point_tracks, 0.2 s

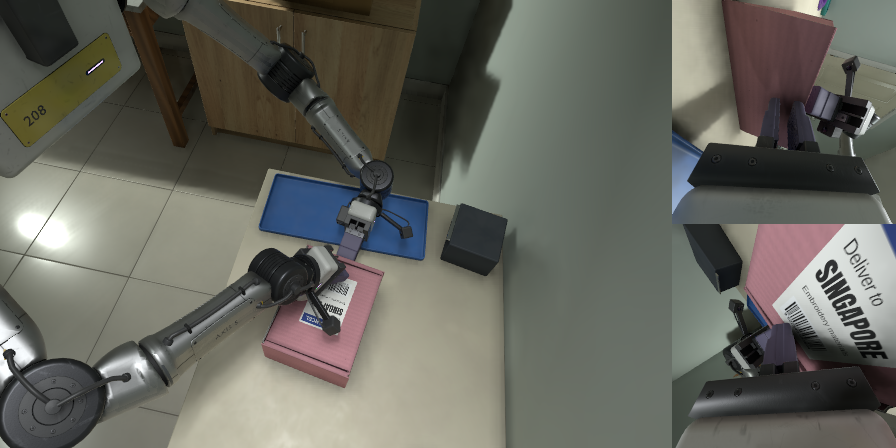R 4 92 831, 57 5 82, -62 68 39, 0. L 23 63 885, -37 90 -22, -5 -26 -97, 14. Base. Camera 856, 7 -53 -85
0: (297.7, 273.7, 0.733)
1: (340.4, 267.2, 0.828)
2: (334.1, 273.8, 0.835)
10: (366.7, 202.1, 0.912)
11: (345.9, 252.0, 0.869)
12: (346.2, 255.1, 0.902)
base: (0.000, 0.000, 0.000)

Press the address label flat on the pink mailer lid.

0: (297.2, 267.7, 0.714)
1: (347.4, 254.5, 0.801)
2: (328.0, 274.9, 0.824)
10: (369.0, 194.4, 0.917)
11: (348.2, 241.8, 0.856)
12: (348.7, 248.8, 0.924)
